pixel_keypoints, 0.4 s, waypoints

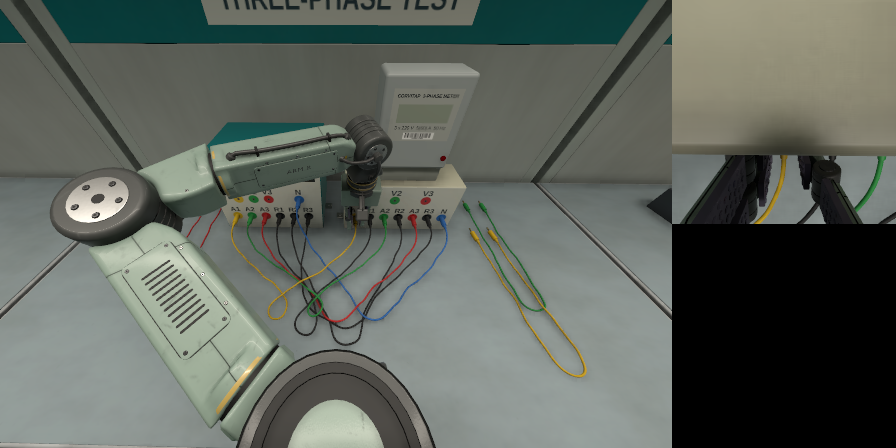R 53 -11 598, 0 53 85, 100 1 -1, 19. Base. Head 0 46. Camera 487, 0 -70 -72

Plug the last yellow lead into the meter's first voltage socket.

R529439449515486458531487458 B500500500
